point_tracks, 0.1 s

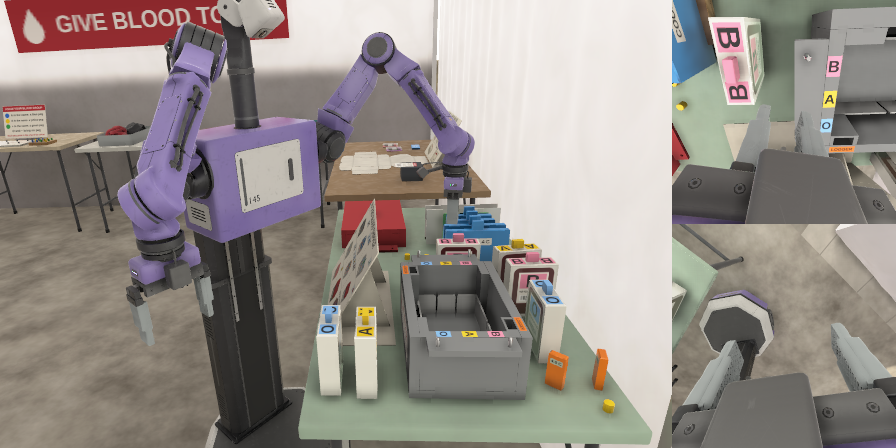R -258 158 743, 5 93 36, -69 29 -66, 94. L 328 -19 1280, 5 94 35, -29 35 -89, 29. Base. Camera 724, -5 -93 -36
0: (163.1, 253.1, 0.700)
1: (207.4, 305.5, 0.780)
2: (143.0, 335.8, 0.705)
10: (453.6, 174.9, 1.238)
11: (451.1, 219.3, 1.258)
12: (452.2, 213.5, 1.302)
base: (0.000, 0.000, 0.000)

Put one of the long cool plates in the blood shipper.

0: (163.0, 253.2, 0.700)
1: (207.3, 305.6, 0.780)
2: (142.8, 335.9, 0.705)
10: (464.0, 171.4, 1.292)
11: (462.2, 214.0, 1.312)
12: (461.6, 208.4, 1.357)
